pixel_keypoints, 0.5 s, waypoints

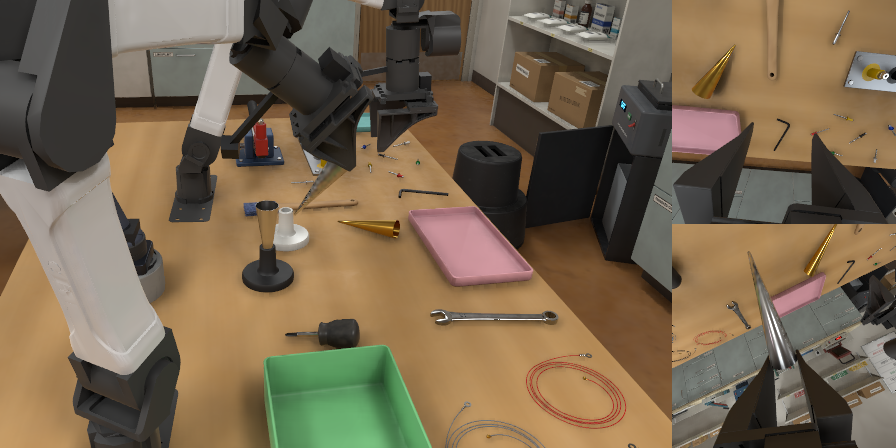R 11 -87 761, 71 42 57, -17 -69 71, 31. L 75 -156 1089, 4 88 47, -9 -47 88, 75. Camera 493, 4 -88 -47

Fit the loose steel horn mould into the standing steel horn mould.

R372320475465356497446334490
